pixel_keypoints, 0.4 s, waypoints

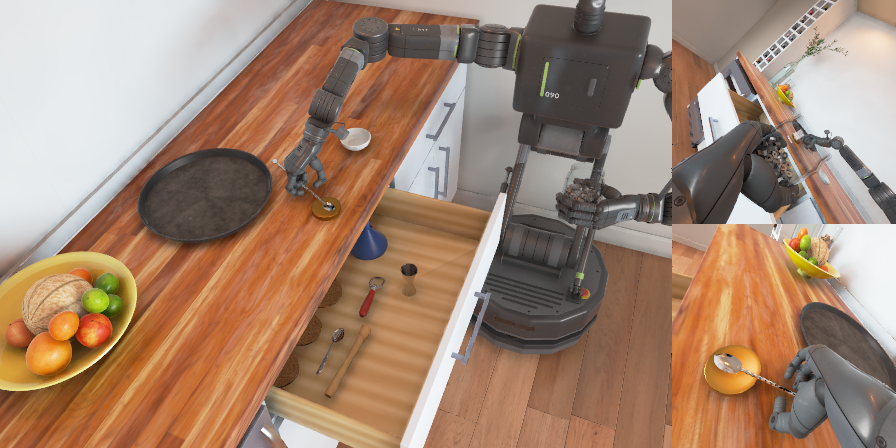R -69 -82 1496, 19 77 61, -85 44 -30, 16, tips 17 25 107, 17 68 108, 6 44 72, -10 41 63, -21 40 56. L 517 -76 1286, -70 -47 54, 71 -54 45, 51, tips 13 -15 123, 21 -86 124, 4 -77 126, -13 -83 121, -30 -87 110. Camera 1254, -9 -69 -71

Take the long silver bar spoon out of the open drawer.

R462390498479443499465454497t500499500i500502500m500500502r500500502l500499502 L784483499739437497726456502t507450482i499524498m501523493r501506500l503500500
